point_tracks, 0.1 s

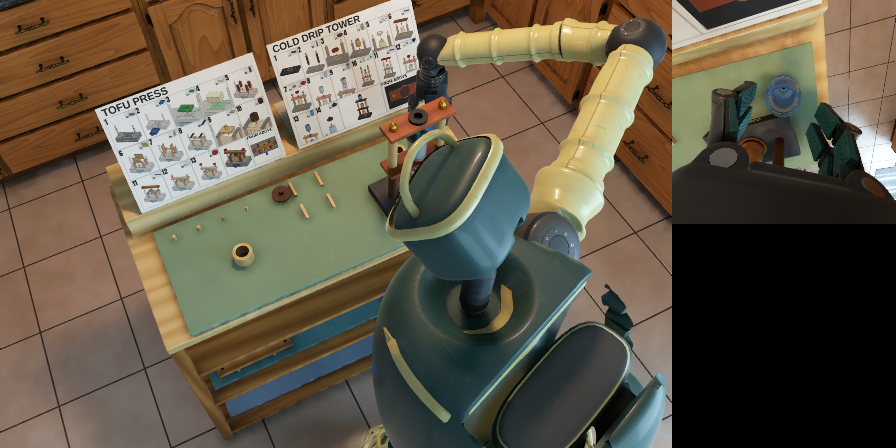R 256 -298 1960, 6 56 83, 99 5 -10, 76. Base. Camera 1627, -6 -55 -83
0: (430.6, 82.9, 1.860)
1: (410.6, 113.8, 1.965)
2: (445.9, 114.9, 1.955)
base: (0.000, 0.000, 0.000)

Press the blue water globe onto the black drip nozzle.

0: (430.6, 83.9, 1.863)
1: (410.6, 114.7, 1.967)
2: (445.8, 115.7, 1.958)
